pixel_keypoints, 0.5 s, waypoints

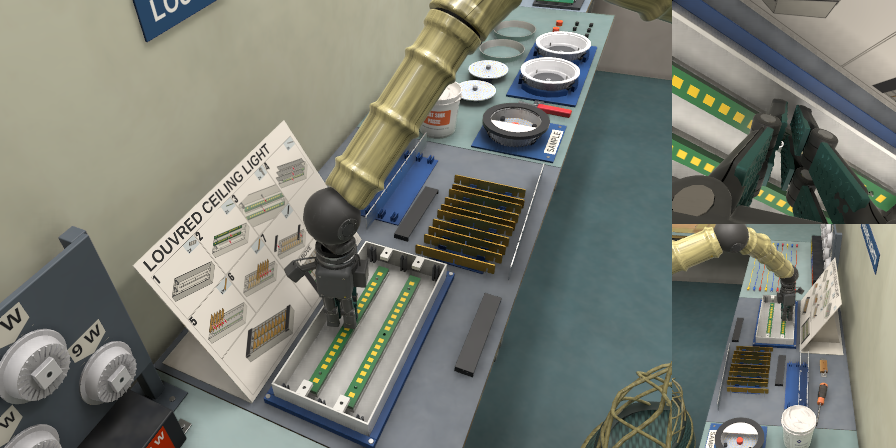R 11 162 992, 7 75 65, 19 -65 73, 7. Camera 812, -8 -75 -66

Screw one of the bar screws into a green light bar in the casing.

R506559508506630516517627499
